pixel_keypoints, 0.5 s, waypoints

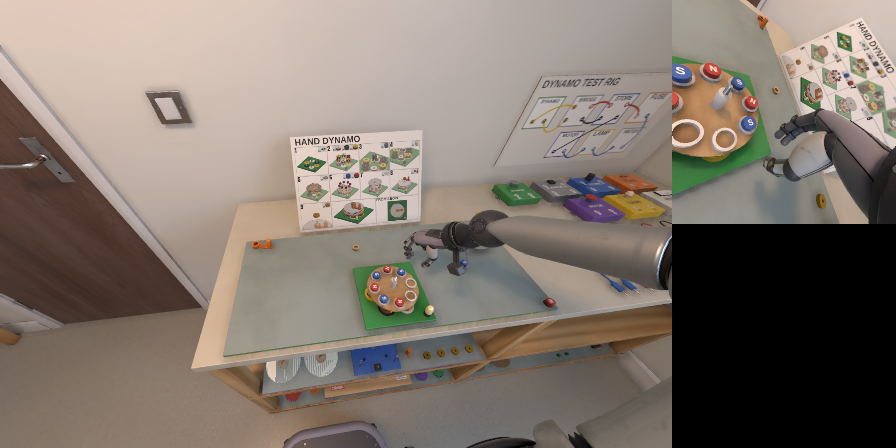R 211 91 583, -1 72 69, -66 -52 54, 28, tips 13 19 104, 20 60 105, 5 60 105, -8 34 56. Base. Camera 543, 0 -72 -69

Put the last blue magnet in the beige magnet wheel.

R643499558633557543616536556t500500500i500500500m500500500r500500499 B500500500
